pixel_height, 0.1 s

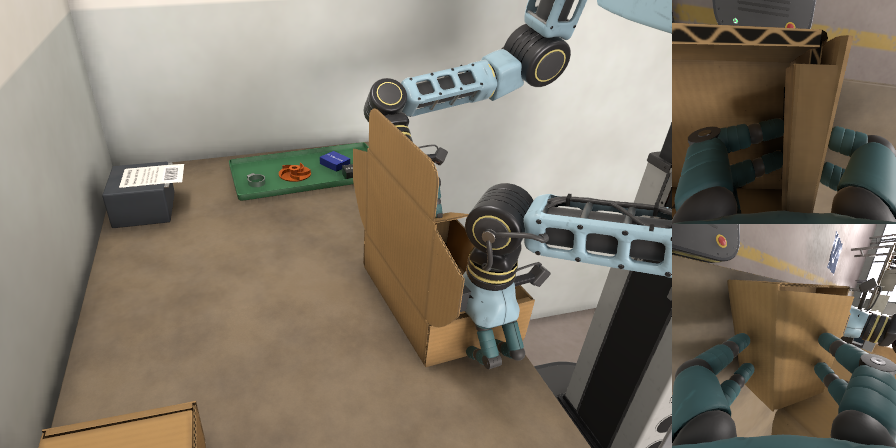R 127 474 721, 20 64 -74, 27 -76 -59, 70, tips 19 -43 129, 19 43 129, -19 43 129, -19 -43 129. L 193 557 518, 1 100 1, 33 0 -94, 4, tips 19 15 108, 19 -6 107, -19 -6 108, -19 14 108. Base. Camera 554, 0 55 83, 100 1 0

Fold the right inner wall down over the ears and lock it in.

R415227071518502506500i500500500m500500500r500500500 L475349000500500500496t500497498i500507494m500506496r500491493 B500500500
